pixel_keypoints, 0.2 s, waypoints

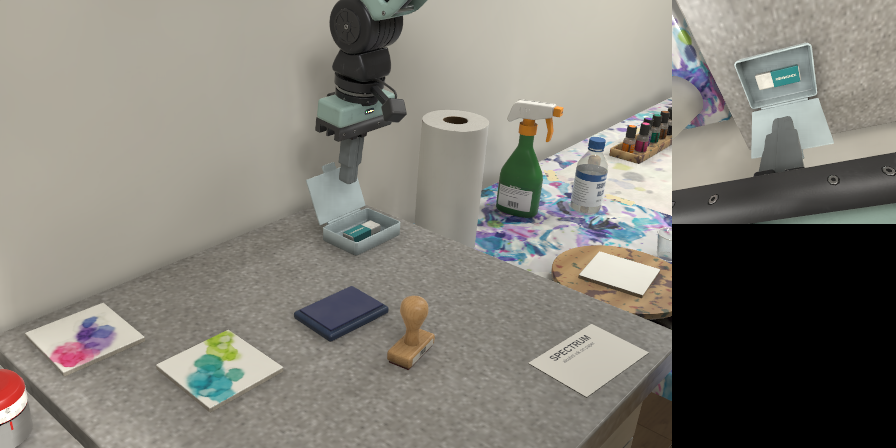R 18 -74 1098, -10 86 50, -69 30 -65, 0. Camera 515, 2 -90 -44

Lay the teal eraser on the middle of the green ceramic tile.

R521312498524427494513433491
